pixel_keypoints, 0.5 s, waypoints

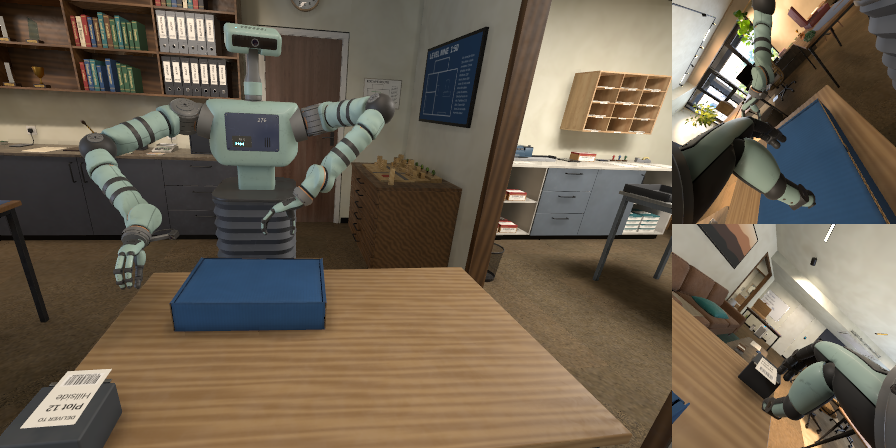R -470 138 742, 14 97 -18, 13 -20 -97, 35, tips 12 16 105, 18 63 105, 4 63 105. L -173 22 973, -19 94 28, 90 5 43, 70, tips 12 2 104, 18 -81 105, 4 -80 105. Base. Camera 566, 5 -94 -35

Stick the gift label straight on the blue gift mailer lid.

R285539409278625364266619369t500500500i500499500m500500500 L448452500458510502426508498t501500500i500501500m500499501 B500500500
